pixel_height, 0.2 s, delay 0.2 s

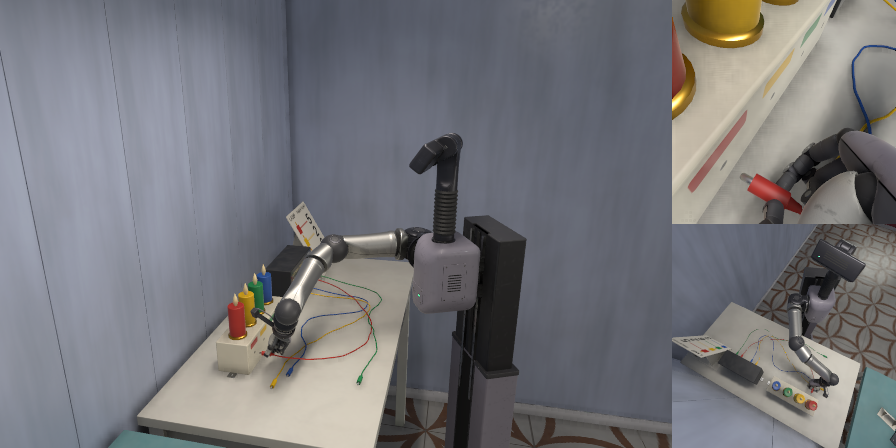R -206 840 1306, -48 86 -18, 27 34 90, 3, tips 15 27 90, 16 48 92, 6 37 53, -9 36 47. Base. Camera 881, 0 31 95, 100 1 0

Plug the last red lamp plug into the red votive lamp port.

R262355041500501500497t501506498i501494496m500500500r500499501
